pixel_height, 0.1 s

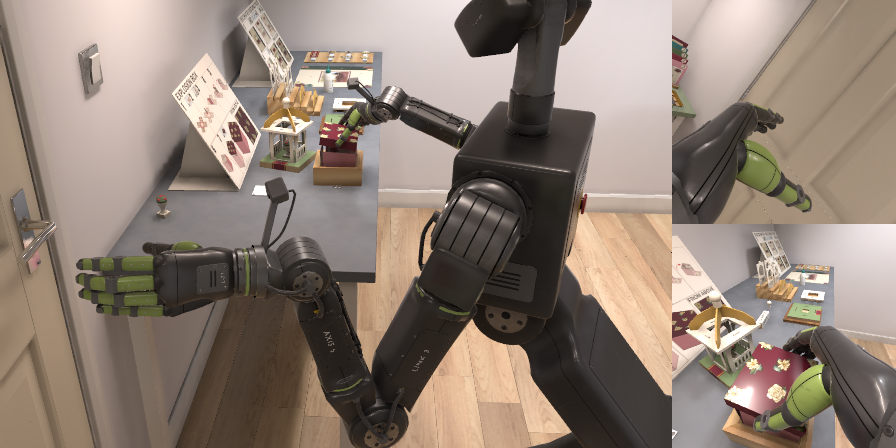R 12 643 1746, -60 78 18, 9 -16 98, 91, tips 19 -10 123, 20 97 125, 3 96 124, -13 95 122, -28 111 98. L -265 426 721, -93 8 36, 37 27 89, 96, tips 15 12 123, 21 -106 124, 4 -106 125, -13 -107 122, -28 -104 102. Base. Camera 773, 0 47 88, 100 1 0

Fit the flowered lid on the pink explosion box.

R342133126501498500485t499517503i500493501m500493500r501495500l500501499 L120258347500500500500 B500500500
